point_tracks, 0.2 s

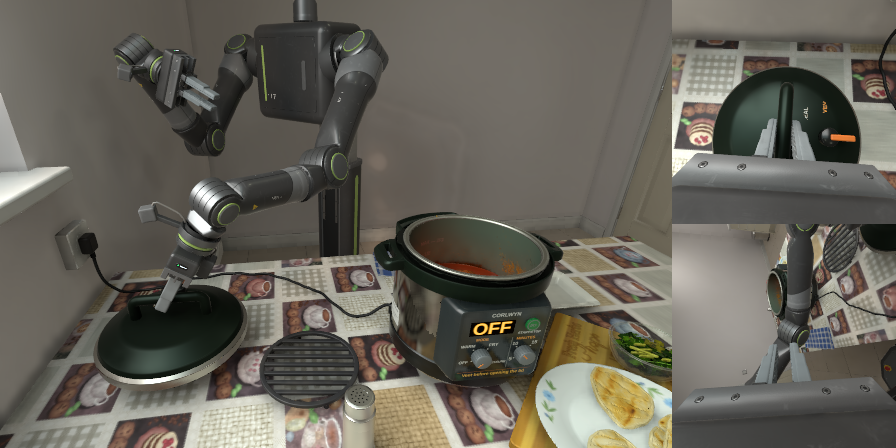R -266 -263 797, 84 53 -12, -41 76 50, 15. L -305 136 671, -51 83 24, -12 -34 93, 19. Camera 1281, 0 -91 -42
0: (166.0, 72.6, 0.812)
1: (212.1, 91.9, 0.788)
2: (208.1, 107.3, 0.806)
10: (192.9, 244.7, 0.642)
11: (168.1, 293.5, 0.689)
12: (161.6, 305.0, 0.653)

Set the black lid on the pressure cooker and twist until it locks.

0: (166.5, 72.5, 0.813)
1: (212.6, 91.7, 0.790)
2: (208.6, 107.1, 0.807)
10: (210.7, 221.7, 0.624)
11: (181.7, 274.9, 0.663)
12: (178.2, 280.4, 0.644)
